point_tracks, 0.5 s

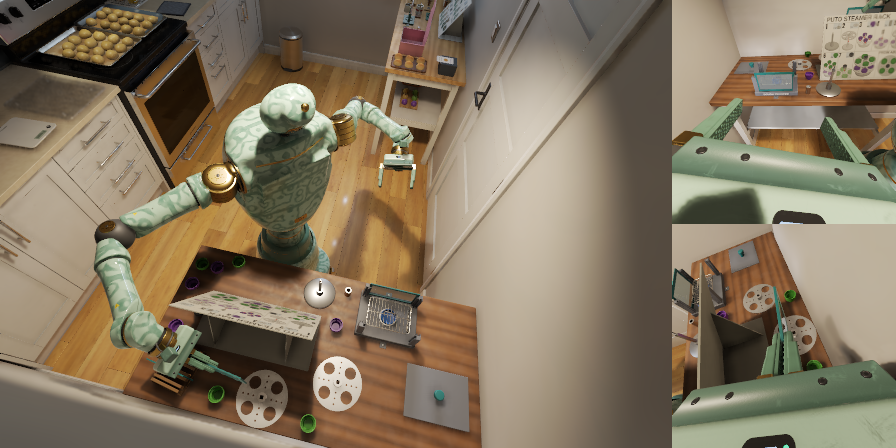R -323 367 807, 67 60 44, -34 77 -54, 3. L 232 -152 1214, -16 96 -24, -95 -9 29, 110. Base. Camera 1164, 7 -55 -83
0: (168.2, 345.3, 0.754)
1: (212.5, 360.7, 0.813)
2: (207.6, 369.8, 0.801)
10: (398.2, 155.8, 1.242)
11: (378.1, 183.0, 1.233)
12: (411.9, 184.7, 1.195)
base: (0.000, 0.000, 0.000)

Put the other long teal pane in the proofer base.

0: (220.7, 345.4, 0.756)
1: (261.0, 360.2, 0.817)
2: (257.6, 368.1, 0.806)
10: (398.3, 155.8, 1.242)
11: (378.2, 183.0, 1.233)
12: (411.9, 184.7, 1.195)
